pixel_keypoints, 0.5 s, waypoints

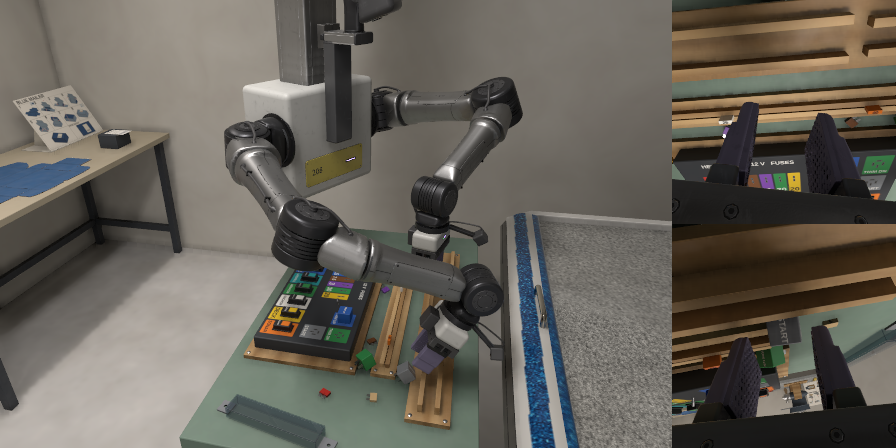R 167 253 962, -52 78 35, -10 35 -93, 42. L 204 99 1097, 2 90 44, -49 39 -78, 39. Base. Camera 705, -2 -90 -44

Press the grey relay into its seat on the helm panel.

R610642512573695510575723511 L595492500 B500500500
